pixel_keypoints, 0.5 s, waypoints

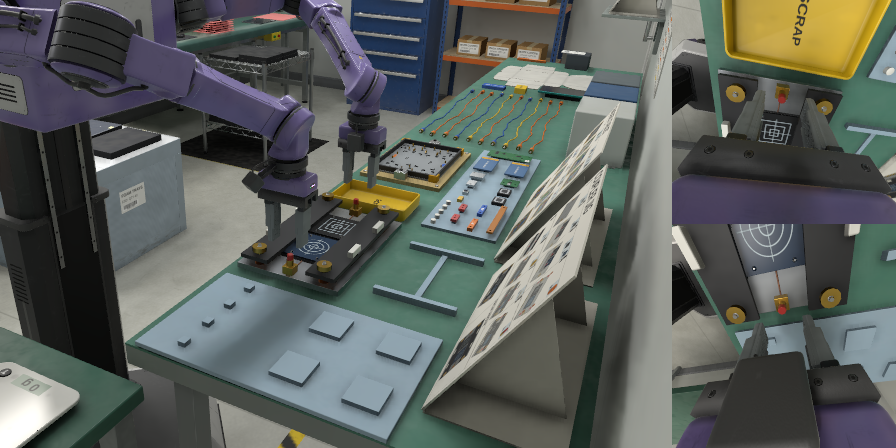R -87 22 1099, -3 90 44, 90 21 -38, 47. L 53 -100 1360, -4 90 43, 90 22 -38, 47. Base. Camera 597, 4 -90 -44

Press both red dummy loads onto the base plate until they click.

R435383427419477431453490429 L538301512547384512520377512 B500500500
